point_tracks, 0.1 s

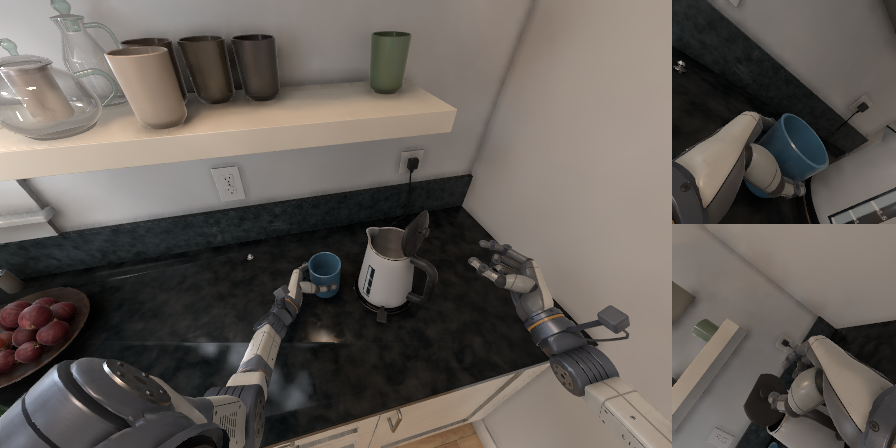R 288 59 537, -76 -48 43, 65 -53 55, 26, tips 15 18 124, 15 75 125, 6 44 74, -10 40 66, -22 39 59. L -30 148 796, 87 -13 48, 46 59 -67, 86, tips 15 1 125, 21 -104 125, 3 -96 125, -13 -98 122, -27 -96 107. Camera 707, 0 -75 -66
0: (547.5, 288.2, 0.485)
1: (476.5, 259.7, 0.524)
2: (484.7, 246.0, 0.550)
3: (0.015, 0.018, 0.124)
4: (0.015, 0.075, 0.125)
5: (0.006, 0.044, 0.074)
6: (-0.010, 0.040, 0.066)
7: (-0.022, 0.039, 0.059)
10: (285.5, 283.5, 0.739)
11: (332.8, 287.1, 0.760)
12: (317.2, 261.3, 0.831)
13: (0.015, 0.001, 0.125)
14: (0.021, -0.104, 0.125)
15: (0.003, -0.096, 0.125)
16: (-0.013, -0.098, 0.122)
17: (-0.027, -0.096, 0.107)

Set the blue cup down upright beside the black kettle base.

0: (547.7, 288.2, 0.485)
1: (476.5, 259.8, 0.524)
2: (484.7, 246.0, 0.550)
3: (0.016, 0.019, 0.124)
5: (0.006, 0.043, 0.074)
7: (-0.021, 0.039, 0.059)
10: (285.5, 283.6, 0.738)
11: (333.0, 287.6, 0.759)
12: (317.0, 261.1, 0.832)
13: (0.016, 0.003, 0.124)
14: (0.021, -0.105, 0.124)
15: (0.003, -0.101, 0.125)
16: (-0.013, -0.102, 0.122)
17: (-0.027, -0.099, 0.105)
